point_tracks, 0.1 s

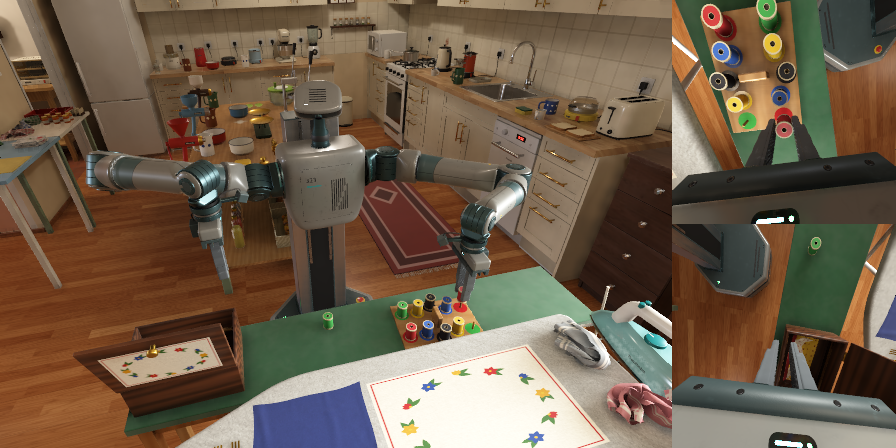R -290 120 937, 4 84 54, 29 50 -81, 20. L 375 204 1085, 3 84 54, -15 -53 83, 29. Base. Camera 1633, -3 -84 -54
0: (211.8, 230.9, 0.873)
1: (221.8, 265.2, 0.953)
2: (222.4, 274.6, 0.921)
10: (468.0, 259.8, 1.020)
11: (457.7, 286.0, 1.105)
12: (465.0, 297.4, 1.064)
base: (0.000, 0.000, 0.000)

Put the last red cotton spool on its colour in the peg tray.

0: (211.7, 230.9, 0.873)
1: (221.8, 265.2, 0.953)
2: (222.4, 274.6, 0.921)
10: (467.7, 262.1, 1.024)
11: (457.8, 288.4, 1.108)
12: (464.5, 298.9, 1.070)
